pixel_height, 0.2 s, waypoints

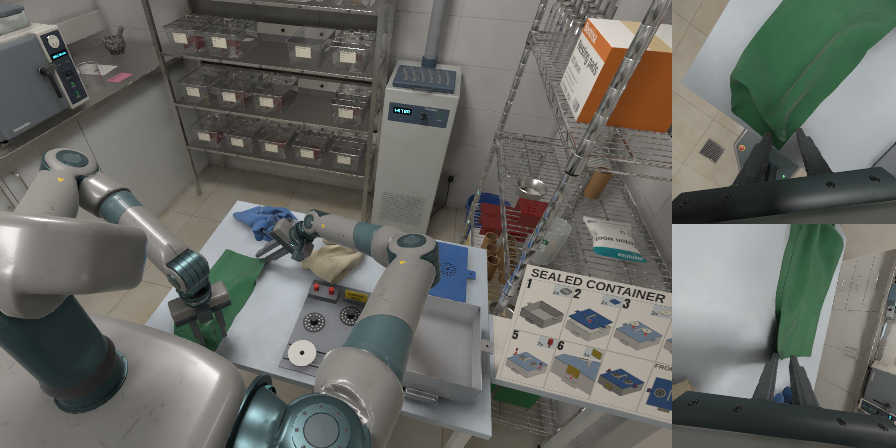R -211 878 805, -69 70 18, -68 -71 18, 20. L -304 882 529, 0 100 0, 86 0 50, 45. Base. Camera 912, 1 68 74, 100 -2 0

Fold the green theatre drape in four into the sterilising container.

R268252056500501499500 L209328060500501500500 B500500500
